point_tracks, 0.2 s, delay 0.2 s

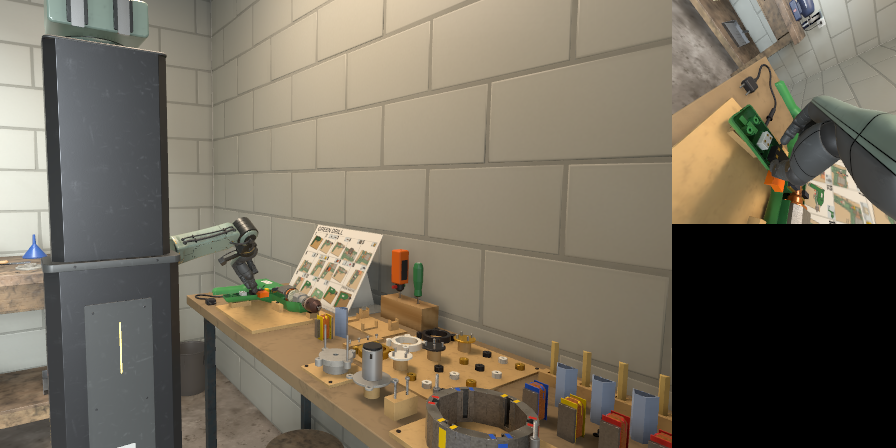R -295 217 1604, 31 88 35, -54 -14 83, 18, tips 20 30 148, 20 82 150, 8 52 88, -13 48 79. Base. Camera 431, 1 -100 -9
0: (236.7, 255.8, 1.562)
1: (252.1, 286.9, 1.588)
2: (247.9, 284.1, 1.619)
3: (0.020, 0.030, 0.148)
4: (0.020, 0.082, 0.150)
5: (0.008, 0.052, 0.088)
6: (-0.013, 0.048, 0.079)
base: (0.000, 0.000, 0.000)

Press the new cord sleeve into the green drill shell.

0: (231.6, 244.9, 1.583)
1: (246.8, 275.8, 1.610)
2: (242.8, 273.3, 1.641)
5: (0.007, 0.053, 0.090)
